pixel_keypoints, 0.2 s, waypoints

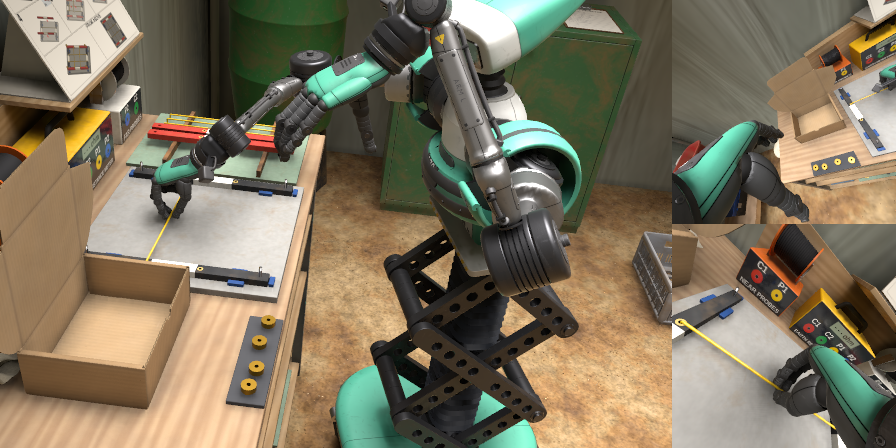R -335 -25 1446, -16 78 61, -98 -19 -1, 3, tips 15 37 125, 24 55 126, 6 55 126, -10 41 61, -21 40 56. L -12 -105 945, -9 83 55, 98 -2 20, 96, tips 15 12 123, 21 -106 124, 4 -106 125, -13 -107 122, -28 -104 102. Base. Camera 1701, 9 -83 -55

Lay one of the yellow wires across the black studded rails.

R337406501343483500329478500t500499500i500503500m500503500r500500500l500500501 L498251500532380500447381500 B500500500
